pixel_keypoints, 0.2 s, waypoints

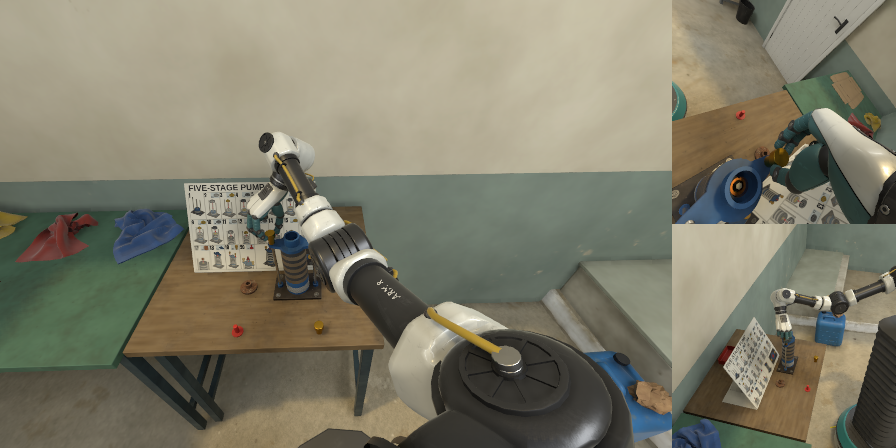R -179 23 756, -1 75 66, -85 34 -40, 20, tips 15 28 124, 24 63 125, 6 64 124, -10 40 64, -21 40 57. Base. Head -42 41. Camera 756, 0 -76 -65

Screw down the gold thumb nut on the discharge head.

R426457500437509495428513505t501515496i499491498m500494499r500500497l501501498 B500500500
